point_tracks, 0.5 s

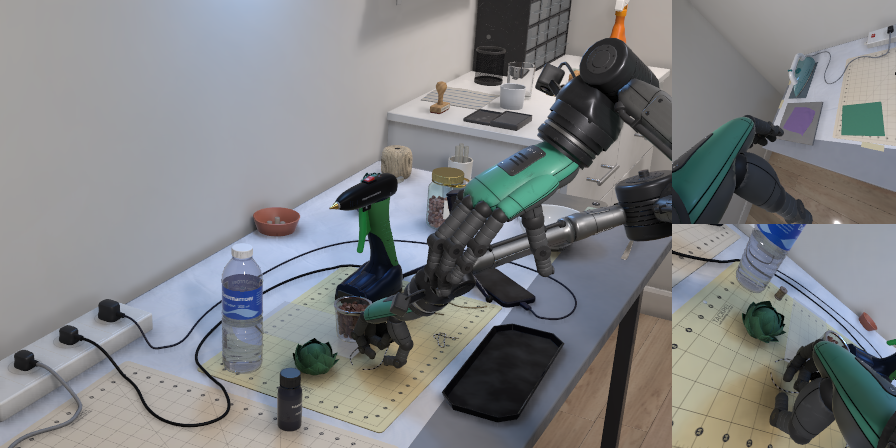R 70 221 1637, -5 92 39, -77 -29 57, 7, tips 18 31 106, 18 63 108, 6 44 74, -10 40 66, -21 39 59. L 153 46 1015, -3 93 38, 96 -7 26, 96, tips 15 12 123, 21 -106 124, 4 -106 125, -13 -107 122, -28 -104 102. Camera 831, 3 -93 -38
0: (384.5, 294.8, 1.589)
1: (385.9, 364.9, 1.629)
2: (372.4, 358.7, 1.644)
3: (0.018, 0.031, 0.106)
4: (0.018, 0.063, 0.108)
5: (0.006, 0.044, 0.074)
6: (-0.010, 0.040, 0.066)
7: (-0.021, 0.039, 0.059)
10: (501.3, 153.9, 0.970)
11: (543.5, 264.5, 1.030)
12: (435.0, 274.2, 1.001)
13: (0.015, 0.012, 0.123)
14: (0.021, -0.106, 0.124)
15: (0.004, -0.106, 0.125)
16: (-0.013, -0.107, 0.122)
17: (-0.028, -0.104, 0.102)

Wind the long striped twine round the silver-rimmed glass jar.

0: (383.1, 298.5, 1.594)
1: (384.5, 368.3, 1.633)
2: (371.0, 362.0, 1.649)
3: (0.018, 0.032, 0.106)
6: (-0.009, 0.040, 0.066)
10: (501.3, 154.2, 0.970)
11: (543.5, 264.7, 1.030)
12: (435.1, 274.4, 1.001)
